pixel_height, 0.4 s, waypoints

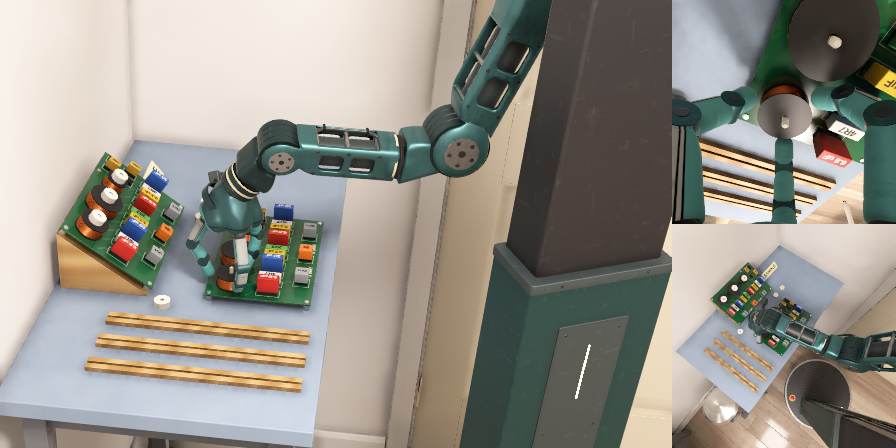R -104 910 1332, 0 100 0, 99 0 -14, 54, tips 0 -35 153, 30 18 152, -30 18 152. Base. Camera 949, 4 52 85, 100 -7 0

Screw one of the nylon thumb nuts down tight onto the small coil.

R229243079501503500484t500505500i491495500m509495500
